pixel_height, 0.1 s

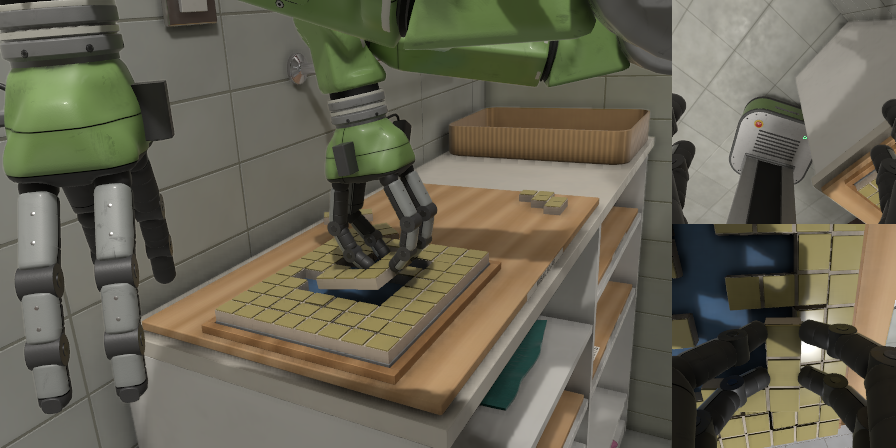R 40 256 654, 14 99 -9, 83 -17 -53, 19, tips 18 -18 146, 18 18 146, -18 17 146, -18 -18 146. L -144 162 347, 0 100 0, -14 0 99, 126, tips 18 74 147, 18 -74 147, -18 -74 147, -18 74 147. Base. Camera 330, -2 31 95, 100 8 0

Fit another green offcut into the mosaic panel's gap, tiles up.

R388258068499500501485t500513495i500481493m500480492r500520492 L117313168 B500500500
